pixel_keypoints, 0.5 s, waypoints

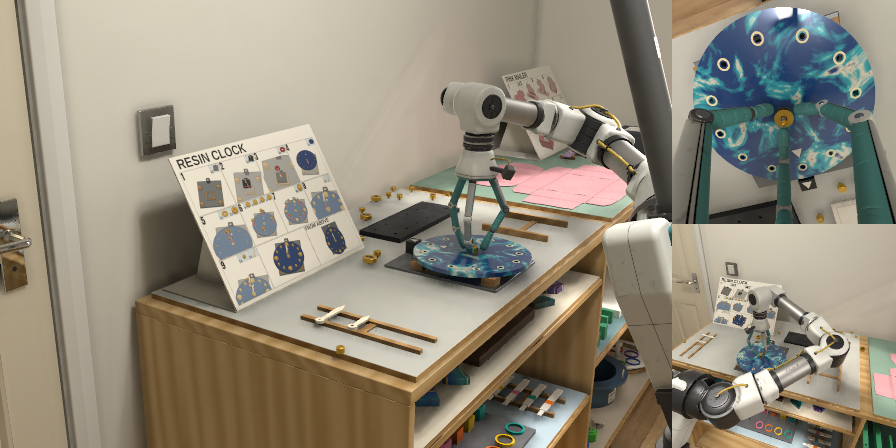R 280 44 1608, 0 95 30, -99 4 -13, 30, tips 0 -22 199, 19 11 199, -19 11 199. Base. Camera 1418, 0 -95 -30

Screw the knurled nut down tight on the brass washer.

R638446500644530501625531500t500503500i496498500m504498500
